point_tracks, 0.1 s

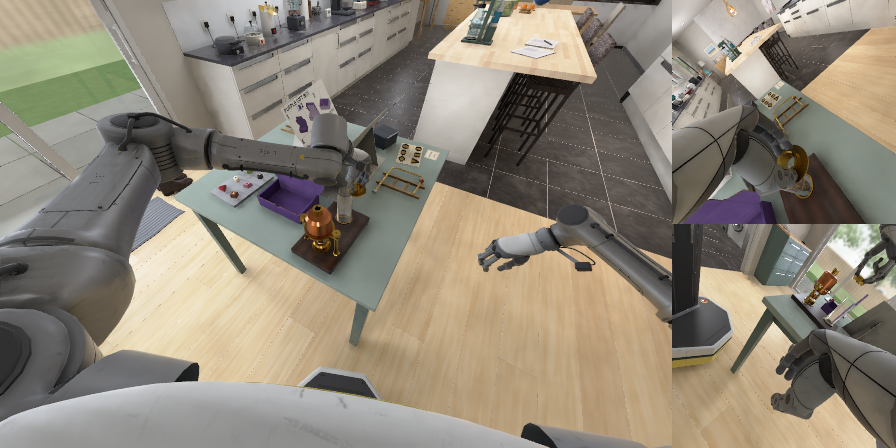R 503 137 714, 0 63 78, -98 -14 12, 28, tips 15 28 134, 26 73 135, 7 73 135, -11 43 71. L 65 -119 691, 0 63 78, -62 61 -49, 28, tips 15 -28 134, 26 -72 135, 7 -72 135, -11 -47 60. Base. Camera 734, 0 -63 -78
0: (516.2, 245.2, 0.621)
1: (500.9, 267.3, 0.711)
2: (484.8, 264.9, 0.717)
3: (0.015, 0.028, 0.134)
4: (0.026, 0.073, 0.135)
5: (0.007, 0.073, 0.135)
6: (-0.011, 0.043, 0.071)
10: (359.4, 150.1, 0.598)
11: (351.5, 188.6, 0.679)
12: (360.6, 180.4, 0.703)
13: (0.015, -0.028, 0.134)
14: (0.026, -0.072, 0.135)
15: (0.007, -0.072, 0.135)
16: (-0.011, -0.047, 0.060)
base: (0.000, 0.000, 0.000)

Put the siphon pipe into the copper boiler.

0: (516.4, 245.2, 0.620)
1: (500.9, 267.3, 0.711)
2: (484.9, 264.9, 0.716)
3: (0.015, 0.029, 0.134)
6: (-0.011, 0.043, 0.072)
10: (359.6, 150.0, 0.597)
11: (353.1, 187.2, 0.682)
12: (359.3, 181.5, 0.699)
13: (0.014, -0.049, 0.128)
14: (0.024, -0.062, 0.133)
15: (0.007, -0.062, 0.132)
16: (-0.011, -0.046, 0.061)
base: (0.002, -0.027, 0.036)
